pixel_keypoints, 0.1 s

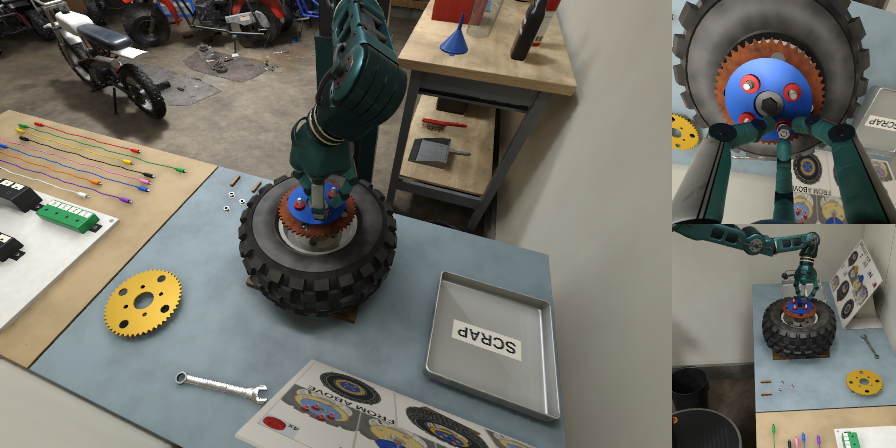R -21 -36 542, -1 64 77, 79 48 -39, 23, tips 0 -21 152, 17 10 152, -17 10 152. Base. Camera 615, 1 -64 -77

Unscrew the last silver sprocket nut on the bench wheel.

R485385499479462497496475501t500502500i499499500m502499500
